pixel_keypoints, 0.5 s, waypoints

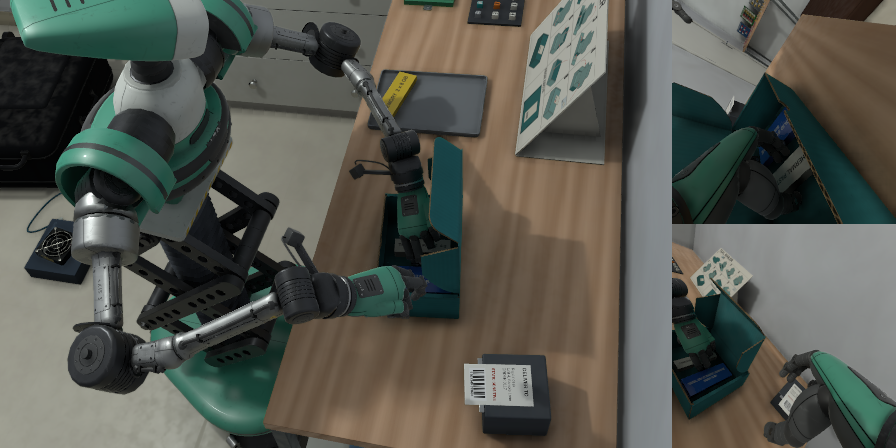R 87 124 1204, 26 41 87, 91 -41 -8, 64, tips 15 7 125, 24 86 126, 7 87 126, -10 40 66, -21 39 59. L 179 47 1546, 41 59 70, 12 -79 60, 49, tips 15 -15 125, 24 -81 125, 6 -78 125, -10 -40 66, -22 -39 60. Base. Camera 1290, -11 -60 -79

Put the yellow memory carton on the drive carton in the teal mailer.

R536573500528629500577596500t500500500i500500500m500500500r500500499l500500500 L553425466575458472575505466t500507499i500496499m500493500r500500499l500500500
